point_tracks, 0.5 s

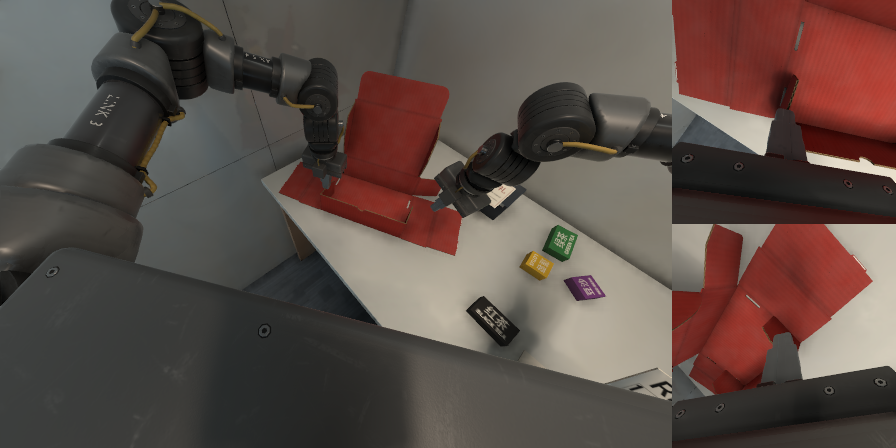R 263 -47 583, -14 30 94, 49 85 -20, 0. L -28 -121 676, 2 47 88, 93 33 -19, 0. Base. Camera 605, 0 -51 -86
0: (468.2, 183.2, 0.469)
1: (433.8, 201.8, 0.585)
2: (438.3, 208.1, 0.581)
10: (323.1, 153.3, 0.570)
11: (328.6, 183.9, 0.674)
12: (322.6, 181.9, 0.678)
base: (0.000, 0.000, 0.000)

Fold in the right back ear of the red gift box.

0: (468.0, 152.8, 0.532)
1: (434.4, 171.8, 0.647)
2: (435.0, 178.1, 0.642)
10: (323.1, 156.3, 0.582)
11: (328.7, 185.8, 0.686)
12: (322.7, 183.9, 0.690)
